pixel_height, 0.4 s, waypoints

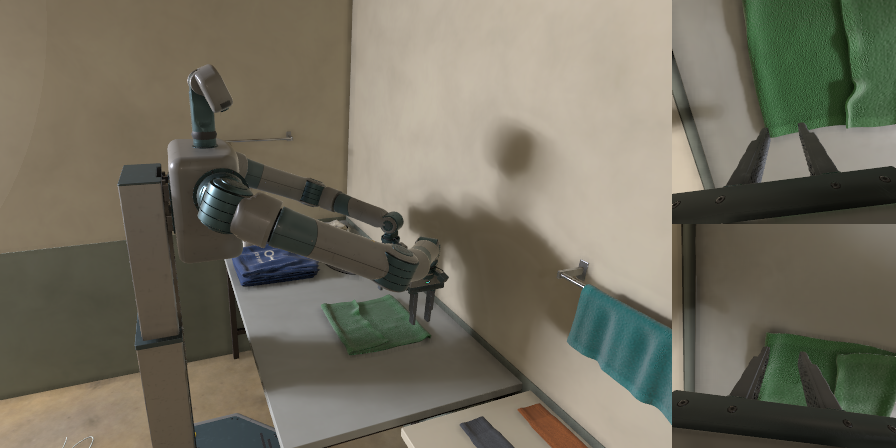R 299 824 1269, 0 100 0, -93 0 -35, 46. L 213 825 1499, -1 100 0, -94 -1 -35, 46. Base. Camera 900, 1 36 93, 100 -2 0

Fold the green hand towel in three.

R418317078500500500500 L385284077500500500500 B524500500
